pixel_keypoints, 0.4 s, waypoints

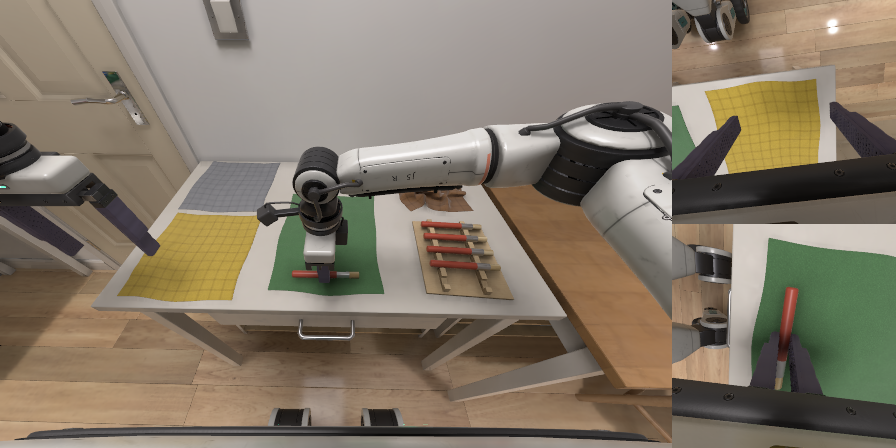R -25 108 498, -1 67 74, 2 -74 67, 15. L -393 40 391, 0 67 74, -100 0 0, 128. Base. Head 0 48. Camera 1260, 0 -67 -74

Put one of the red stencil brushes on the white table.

R486522505487581509488564500 B500500500
